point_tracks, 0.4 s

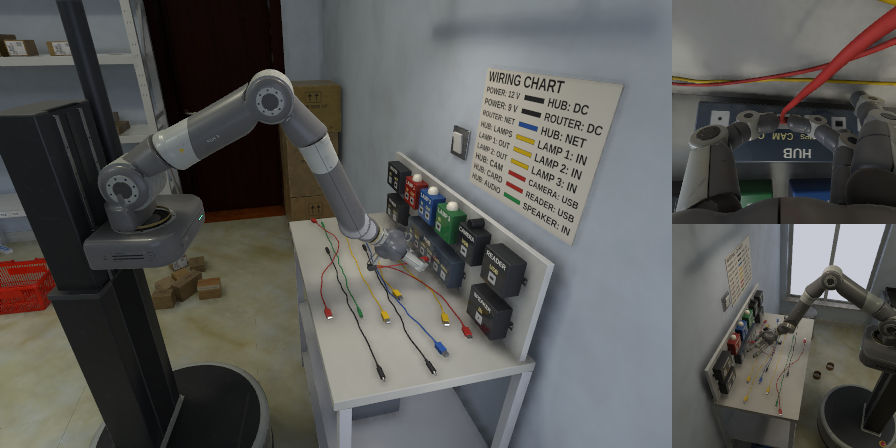R 261 114 1160, 76 42 49, -31 -43 85, 9, tips 0 -18 159, 30 94 176, 0 14 160, -30 94 176. Camera 671, -1 -89 -45
0: (391.9, 244.1, 1.101)
1: (420.5, 261.6, 1.148)
2: (415.8, 256.9, 1.172)
3: (0.000, -0.018, 0.159)
4: (0.030, 0.094, 0.176)
5: (0.000, 0.014, 0.160)
6: (-0.030, 0.094, 0.176)

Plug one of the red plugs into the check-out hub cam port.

0: (395.8, 243.2, 1.105)
1: (423.4, 259.7, 1.155)
2: (420.2, 256.4, 1.172)
3: (0.000, -0.003, 0.149)
5: (0.000, -0.010, 0.144)
6: (-0.030, 0.095, 0.176)
